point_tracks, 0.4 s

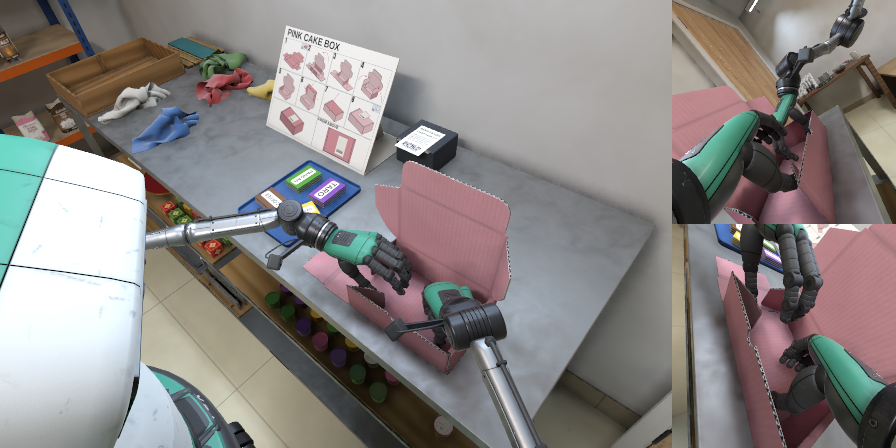R 181 184 769, 10 65 76, -5 -76 65, 47, tips 15 16 124, 21 78 125, 4 78 125, -12 78 121, -28 80 109. L 91 118 770, 62 73 27, -59 21 78, 63, tips 13 -7 124, 21 -85 125, 4 -85 125, -12 -86 121, -28 -88 109. Base. Camera 1510, -10 -70 -71
0: (439.5, 288.7, 0.678)
1: (437.4, 340.4, 0.747)
2: (429.9, 307.0, 0.791)
3: (0.015, 0.016, 0.124)
4: (0.021, 0.078, 0.125)
5: (0.004, 0.078, 0.125)
6: (-0.012, 0.078, 0.121)
7: (-0.028, 0.080, 0.109)
10: (343.9, 240.2, 0.737)
11: (369.6, 289.4, 0.802)
12: (400.4, 285.2, 0.737)
13: (0.013, -0.007, 0.124)
14: (0.021, -0.085, 0.125)
15: (0.004, -0.085, 0.125)
16: (-0.012, -0.086, 0.121)
17: (-0.028, -0.088, 0.109)
base: (0.000, 0.000, 0.000)

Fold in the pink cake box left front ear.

0: (439.5, 296.0, 0.687)
1: (436.6, 345.2, 0.758)
2: (429.5, 312.6, 0.800)
3: (0.019, 0.018, 0.125)
4: (0.021, 0.078, 0.126)
7: (-0.027, 0.080, 0.109)
10: (342.5, 234.7, 0.749)
11: (368.2, 283.7, 0.813)
12: (397.8, 279.0, 0.749)
13: (0.015, -0.009, 0.124)
16: (-0.012, -0.085, 0.121)
